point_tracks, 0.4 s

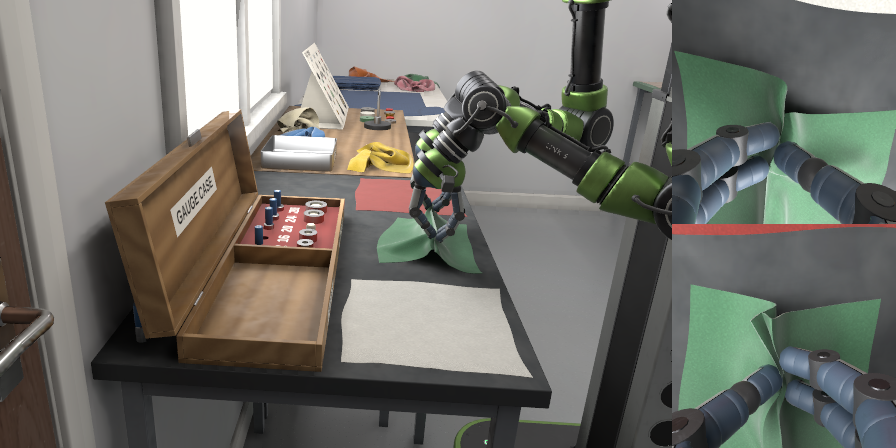R 203 -46 1238, -3 93 36, 100 5 -4, 0, tips 0 -10 146, 12 6 147, -12 7 147. L 179 13 1086, -3 93 37, -100 -5 4, 0, tips 0 3 144, 12 -12 147, -12 -16 146. Base. Camera 464, 3 -93 -36
0: (437.4, 144.8, 1.194)
1: (427.4, 200.9, 1.238)
2: (437.0, 201.3, 1.238)
3: (0.000, -0.010, 0.146)
4: (0.012, 0.006, 0.147)
5: (-0.012, 0.007, 0.147)
10: (438.6, 166.8, 1.042)
11: (427.0, 229.7, 1.086)
12: (437.9, 230.2, 1.086)
13: (0.000, 0.003, 0.144)
14: (0.012, -0.012, 0.147)
15: (-0.012, -0.016, 0.146)
base: (0.000, 0.000, 0.000)

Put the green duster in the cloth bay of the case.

0: (435.8, 139.8, 1.190)
1: (425.8, 196.2, 1.234)
2: (435.5, 196.7, 1.234)
3: (0.000, 0.002, 0.141)
4: (0.012, -0.002, 0.144)
5: (-0.012, -0.002, 0.143)
10: (438.1, 161.1, 1.039)
11: (426.4, 224.5, 1.083)
12: (437.4, 225.0, 1.082)
13: (0.000, -0.003, 0.141)
14: (0.012, -0.004, 0.144)
15: (-0.012, -0.012, 0.144)
